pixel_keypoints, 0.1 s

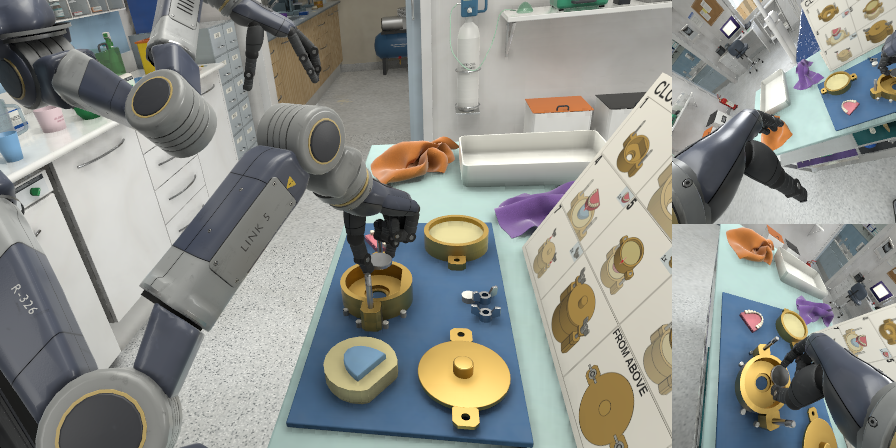R 58 45 657, 12 87 47, 70 -41 58, 18, tips 15 24 124, 15 70 125, 6 45 64, -10 42 58, -22 41 52. L -96 -253 849, 11 87 47, -99 13 -1, 96, tips 15 12 123, 21 -106 124, 4 -106 125, -13 -107 122, -28 -104 102. Base. Camera 433, -11 -87 -47

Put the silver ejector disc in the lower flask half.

R531439512531564517542553505t501507498i501493499m500500500r500500500l501499501 L433173500 B500500500
